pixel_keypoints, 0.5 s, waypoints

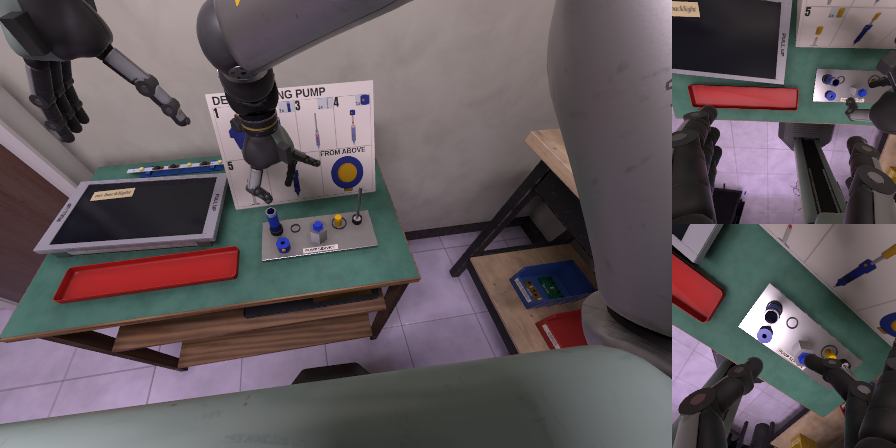R -124 -77 544, 0 58 81, 61 -65 46, 42, tips 0 -31 145, 23 103 129, 0 29 147, -23 103 129. L -305 -152 367, 0 59 81, 99 -9 7, 126, tips 0 76 145, 23 -74 147, 0 -74 147, -23 -74 147. Camera 580, 0 -59 -81

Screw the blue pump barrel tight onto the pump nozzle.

R419409601425485579439453590t500500500i500501500m500500500r500501500 L214188501
